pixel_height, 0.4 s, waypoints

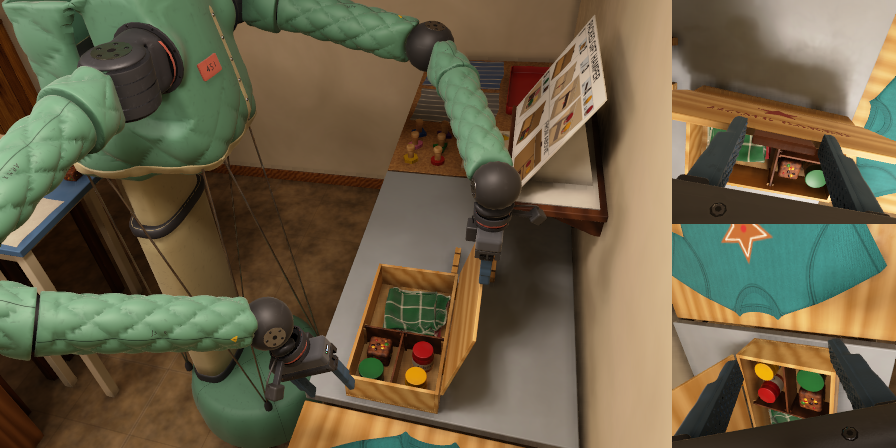R -98 898 580, 41 91 -1, -91 41 11, 74. L 231 830 798, 0 100 0, -28 0 -96, 62. Base. Camera 1129, -6 65 76, 100 10 0

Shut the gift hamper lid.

R329385231 L485265299500500500495 B500500500
